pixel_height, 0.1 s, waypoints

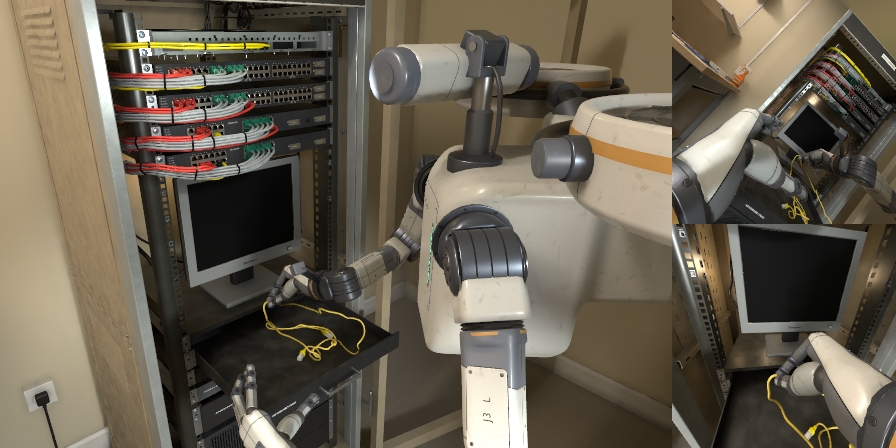R -148 572 945, -67 73 8, -24 -33 91, 0, tips 14 40 125, 17 49 125, 6 45 63, -10 43 56, -22 42 51. L -92 549 630, 17 -10 98, 92 37 -13, 96, tips 15 12 123, 21 -106 124, 4 -106 125, -13 -107 122, -28 -104 102. Camera 765, 0 38 93, 100 0 0

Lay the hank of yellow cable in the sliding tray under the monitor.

R254316166500502497501t503526489i504477489m500500500r500500500l500500500 L280386216
